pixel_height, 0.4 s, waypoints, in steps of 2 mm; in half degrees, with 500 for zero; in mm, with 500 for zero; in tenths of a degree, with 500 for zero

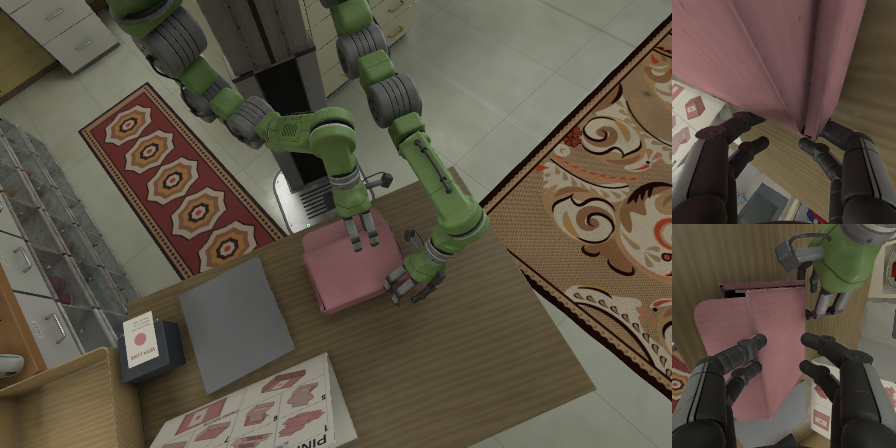R -39 723 261, 14 88 -45, 27 -47 -84, 37, tips 18 -26 147, 18 27 147, -18 26 147, -18 -35 147. L 49 837 151, -44 80 -41, 79 56 24, 36, tips 19 26 147, 18 -26 146, -18 -25 147, -18 26 147. Base. Camera 1771, -12 92 37, 99 13 0

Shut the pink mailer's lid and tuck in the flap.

R361237505479500493484t500507498i500490498m500489497r500511498 L401293466501499500499t500500500i500501500m500500500r500500500 B500500500
